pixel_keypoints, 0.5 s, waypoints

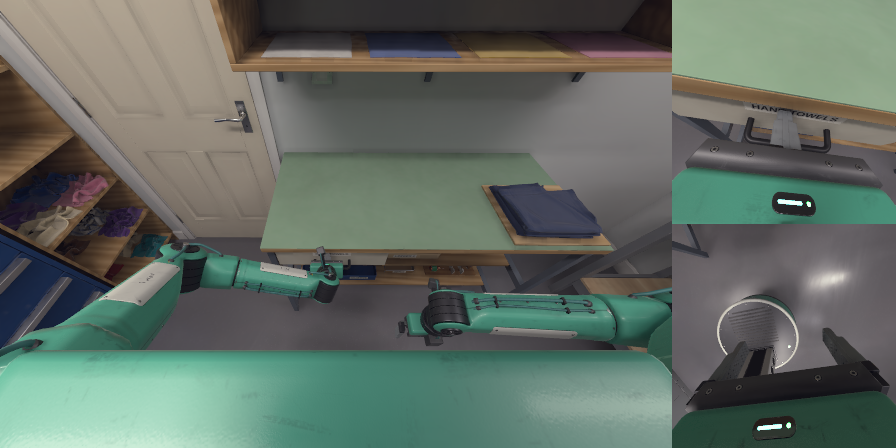R 236 312 637, 0 61 79, 100 1 -1, 110. L -32 129 867, 0 -29 96, 100 1 0, 0. Base. Head 0 52. Camera 1527, 0 -61 -79

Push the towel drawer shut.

R596645501 L489577470494553474485553475 B500500500
